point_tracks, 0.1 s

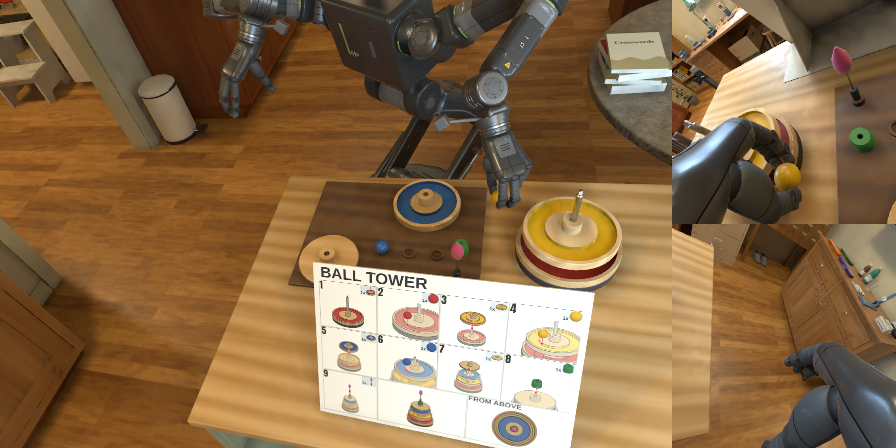R -203 -302 1184, 19 66 73, -74 59 -34, 96, tips 15 -12 123, 21 106 124, 4 106 125, -13 107 122, -28 104 102. L 344 -59 1028, 19 66 72, -27 -67 69, 25, tips 15 -28 124, 24 -67 125, 6 -68 125, -10 -42 57, -22 -42 51. Base. Camera 885, -19 -66 -73
0: (235.2, 54.6, 1.097)
1: (270.4, 87.7, 1.204)
2: (232.7, 111.4, 1.165)
3: (0.015, -0.012, 0.123)
4: (0.021, 0.106, 0.124)
5: (0.004, 0.106, 0.125)
6: (-0.013, 0.107, 0.122)
7: (-0.028, 0.104, 0.102)
10: (500.9, 151.5, 0.941)
11: (492.1, 188.5, 1.043)
12: (502.8, 201.9, 1.013)
13: (0.015, -0.028, 0.124)
14: (0.024, -0.067, 0.125)
15: (0.006, -0.068, 0.125)
16: (-0.010, -0.042, 0.057)
17: (-0.022, -0.042, 0.051)
base: (0.000, 0.000, 0.000)

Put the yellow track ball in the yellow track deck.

0: (235.4, 54.3, 1.097)
1: (270.4, 87.5, 1.204)
2: (232.8, 111.1, 1.165)
10: (529.6, 141.1, 0.930)
11: (519.3, 181.4, 1.027)
12: (528.3, 189.8, 1.007)
13: (0.016, -0.045, 0.119)
14: (0.023, -0.059, 0.123)
15: (0.006, -0.060, 0.122)
16: (-0.011, -0.042, 0.057)
17: (-0.022, -0.041, 0.051)
